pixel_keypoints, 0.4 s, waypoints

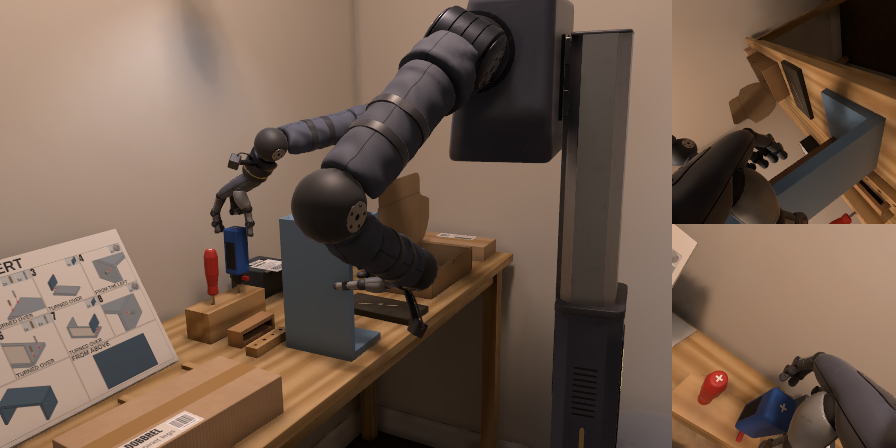R -233 11 1494, 2 98 22, -85 -10 52, 74, tips 15 2 125, 24 90 126, 7 92 125, -10 40 66, -22 39 60. L 31 115 1271, -82 17 54, -54 6 -84, 69, tips 15 -6 124, 21 -88 126, 4 -92 125, -13 -92 121, -28 -90 109. Base. Camera 569, -4 -97 -23

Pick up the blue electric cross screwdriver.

R397459507412539511388534503t500520499i499491500m500488499r500500498l501500498 L550579519488594526506587511t500490500i500511500m500513500r500514500l500511501 B500500500
